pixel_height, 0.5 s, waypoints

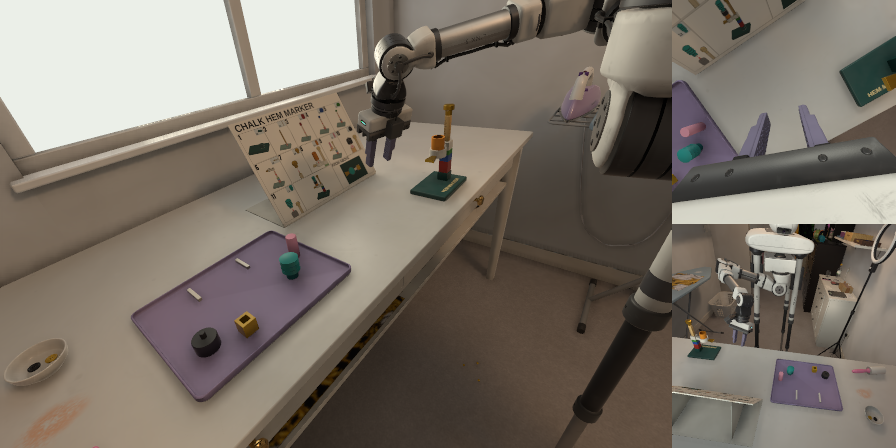R 72 263 716, -14 95 29, 86 -3 50, 41. Base. Camera 436, -6 52 85, 99 11 0

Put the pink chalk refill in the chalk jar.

R312193145499457503500 B500500500
